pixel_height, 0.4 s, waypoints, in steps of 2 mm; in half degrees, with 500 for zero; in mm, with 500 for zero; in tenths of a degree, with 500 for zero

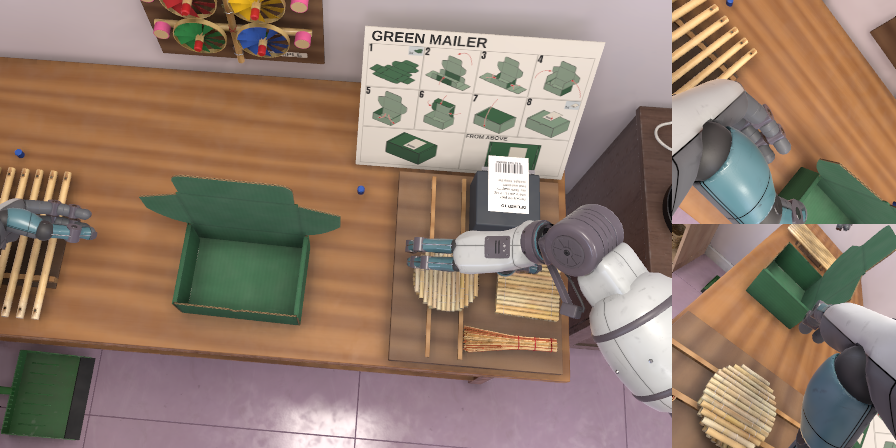R 227 1121 313, 1 99 17, -100 0 9, 119, tips 21 -44 130, 30 160 130, 6 160 131. L -424 1048 358, 88 48 8, 44 -71 -55, 55, tips 21 -20 153, 30 -96 155, 6 -96 154. Base. Camera 2100, 0 95 32, 100 0 0

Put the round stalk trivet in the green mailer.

R452271458t500514512i500486514m500484515 L080224526500500500499t500500500i500500500
